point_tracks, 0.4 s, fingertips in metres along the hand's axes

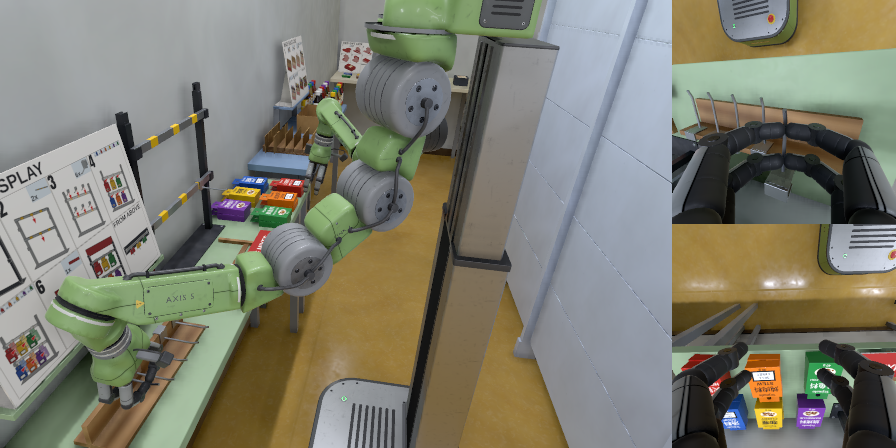R -76 -136 1489, -22 85 47, -13 46 -88, 79, tips 18 -48 147, 18 47 147, -18 47 147, -18 -47 147. L -349 280 771, -5 67 74, -19 72 -67, 0, tips 18 8 130, 18 -7 131, -18 -8 131, -18 8 131. Base. Camera 698, 6 -88 -47
0: (320.0, 150.8, 1.432)
1: (315.3, 178.1, 1.533)
2: (310.2, 188.9, 1.446)
3 thumb: (0.018, -0.048, 0.147)
4 index: (0.018, 0.047, 0.147)
5 middle: (-0.018, 0.047, 0.147)
6 ring: (-0.018, -0.047, 0.147)
10: (117.0, 350.1, 0.683)
11: (135.8, 386.4, 0.765)
12: (141.4, 375.6, 0.778)
13 thumb: (0.018, 0.008, 0.130)
14 index: (0.018, -0.007, 0.131)
15 middle: (-0.018, -0.008, 0.131)
16 ring: (-0.018, 0.008, 0.131)
base: (0.000, 0.000, 0.000)

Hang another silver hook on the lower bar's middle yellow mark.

0: (320.1, 150.8, 1.433)
1: (315.4, 178.1, 1.533)
2: (310.3, 188.9, 1.446)
3 thumb: (0.018, -0.048, 0.146)
4 index: (0.018, 0.048, 0.146)
5 middle: (-0.018, 0.048, 0.146)
6 ring: (-0.018, -0.047, 0.146)
10: (134.9, 306.2, 0.717)
11: (151.2, 345.4, 0.799)
12: (156.4, 335.5, 0.813)
13 thumb: (0.018, 0.000, 0.124)
14 index: (0.018, 0.007, 0.122)
15 middle: (-0.018, 0.005, 0.122)
16 ring: (-0.018, -0.007, 0.121)
